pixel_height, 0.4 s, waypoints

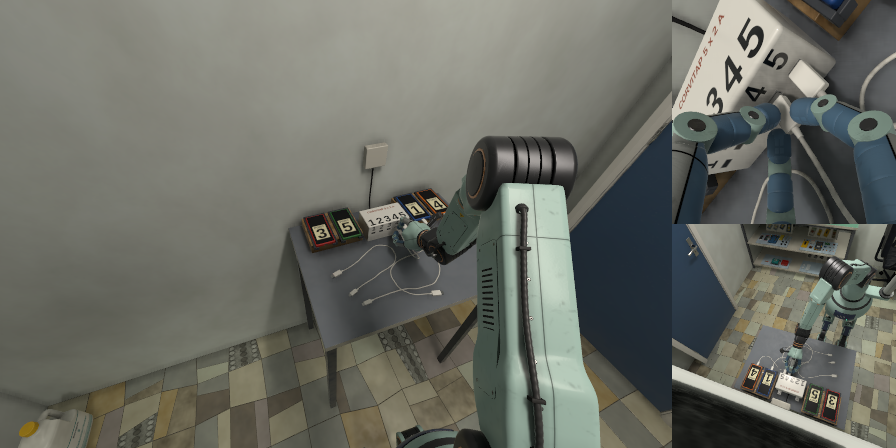R 226 661 640, -24 58 78, 26 81 -52, 12, tips 0 -12 144, 14 6 146, -15 4 146. Base. Camera 713, 0 70 71, 100 0 0

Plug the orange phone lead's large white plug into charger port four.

R400229058500500500513t500492502i504505500m498507500 B500500500
